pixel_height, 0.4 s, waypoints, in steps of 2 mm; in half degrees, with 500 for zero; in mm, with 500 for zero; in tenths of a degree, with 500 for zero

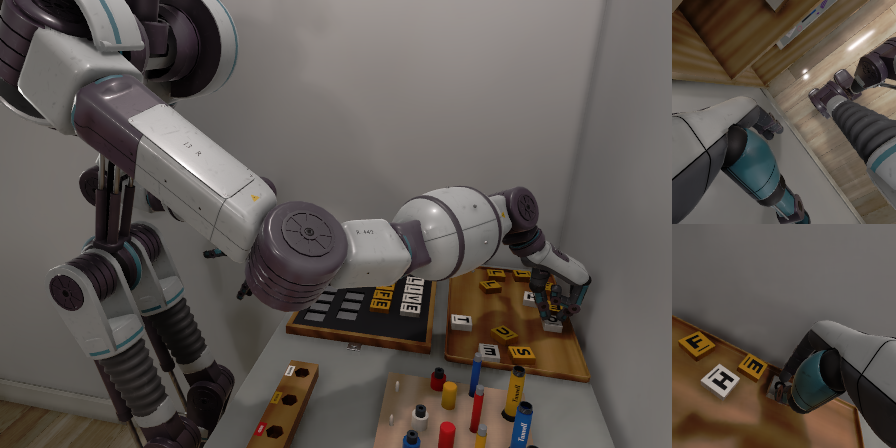R 440 516 843, 3 99 10, 97 0 -26, 0, tips 21 48 153, 24 78 155, 9 55 82. L -291 606 1173, -73 63 27, -62 -78 12, 119, tips 21 14 152, 30 -130 154, 6 -130 154. Base. Camera 1374, 0 36 93, 100 -1 0

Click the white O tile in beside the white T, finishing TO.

R551301440500496500501t502515495i502484495m500501496 L226273384t500500500m500500500 B500500500
